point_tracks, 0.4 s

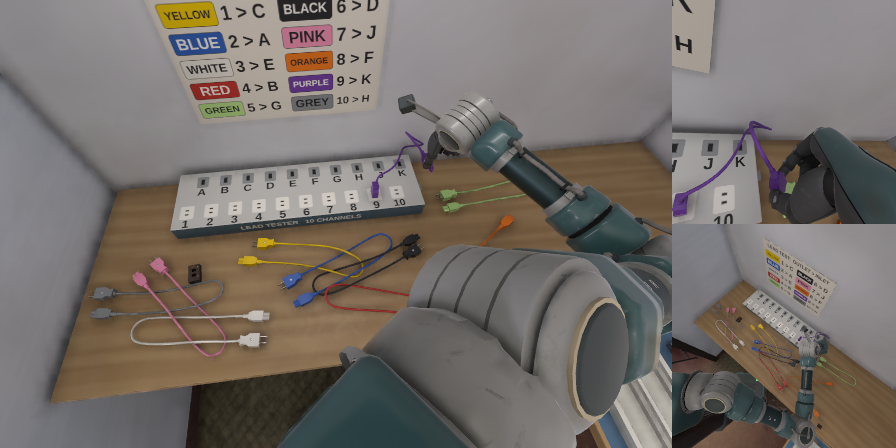R 212 -147 709, -14 48 86, 45 -75 49, 7, tips 15 31 124, 16 62 125, 7 45 63, -10 43 56, -22 42 50. Base. Head -45 57. Camera 693, 0 -54 -84
0: (452.5, 117.1, 0.605)
1: (426.3, 162.0, 0.702)
2: (429.9, 154.4, 0.715)
3: (0.015, 0.031, 0.124)
4: (0.016, 0.062, 0.125)
5: (0.007, 0.045, 0.063)
6: (-0.010, 0.043, 0.056)
7: (-0.022, 0.042, 0.050)
base: (0.000, 0.000, 0.000)
head: (-0.783, 1.001)

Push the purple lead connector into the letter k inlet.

0: (463.5, 110.3, 0.616)
1: (421.1, 148.7, 0.706)
2: (421.6, 142.6, 0.716)
3: (0.018, 0.063, 0.110)
4: (0.021, 0.032, 0.110)
5: (0.007, 0.044, 0.063)
6: (-0.010, 0.044, 0.056)
7: (-0.022, 0.042, 0.051)
